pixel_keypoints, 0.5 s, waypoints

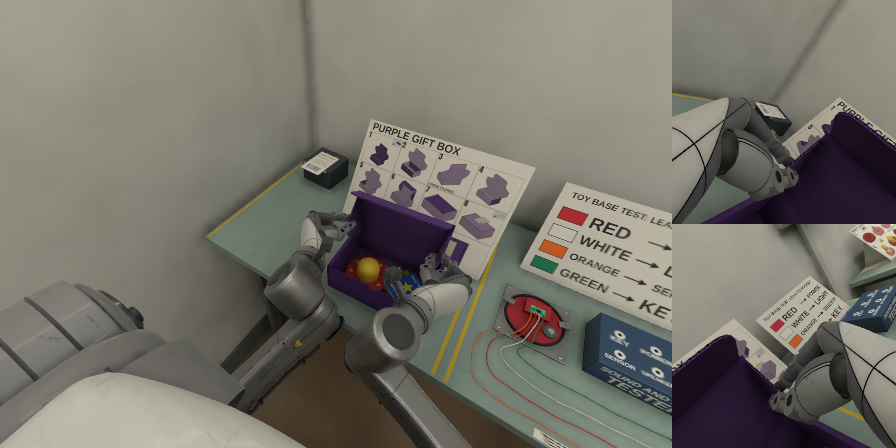R 206 70 603, 12 -43 89, 99 4 -12, 0, tips 17 41 135, 19 59 137, 7 48 67, -11 47 60. L 28 -5 677, 76 -16 63, 57 62 -54, 0, tips 17 -41 134, 20 -60 137, 7 -49 67, -11 -46 60. Base. Head 33 46. Camera 659, 0 -70 -72

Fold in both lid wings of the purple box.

R602649525586585521595586521t501511496i501485494m500500500r500499500 L462545520508532517503523516t501489496i499516494m500500500r500501501 B500500500
